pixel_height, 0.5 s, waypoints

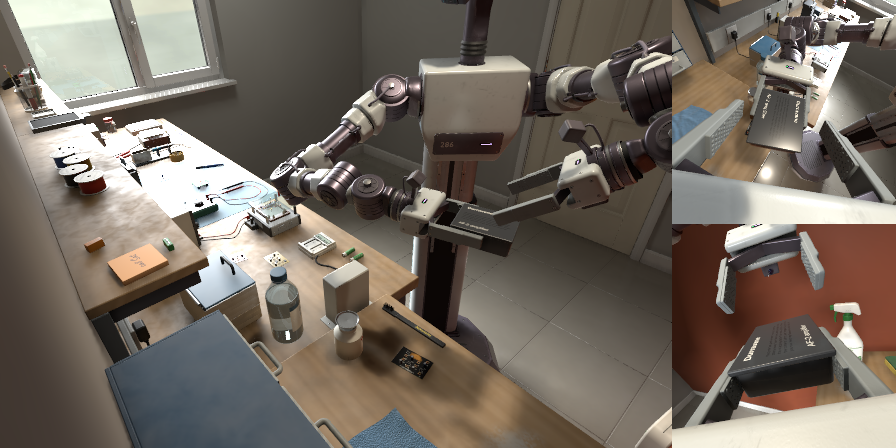R 243 404 597, 86 4 -51, -51 0 -86, 81. L 274 340 580, -70 57 42, 51 0 86, 104. Camera 775, -3 54 84, 100 5 0

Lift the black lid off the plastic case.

R482228371497500496489 L494218396500500500496
